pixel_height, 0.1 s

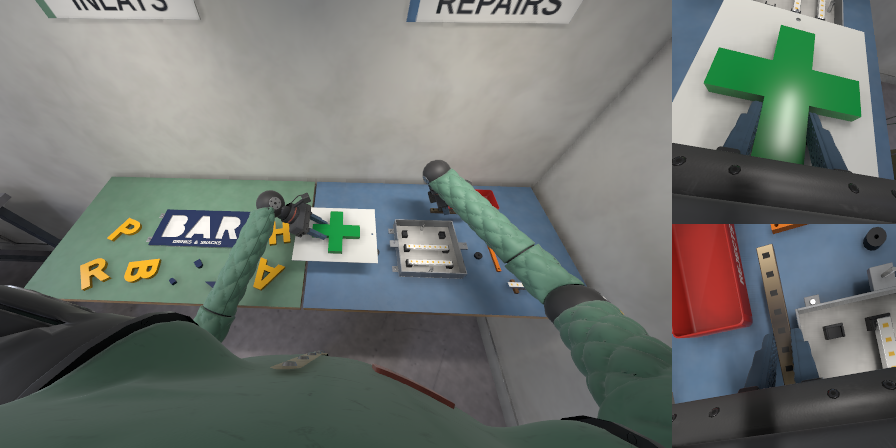R 429 765 611, 46 89 -3, -4 -1 -100, 17. L -47 736 495, 76 64 -3, -4 0 -100, 48. Base. Camera 859, 0 82 58, 100 0 0

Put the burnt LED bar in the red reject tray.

R454202094501501500492 L322229124500500499488 B500500500
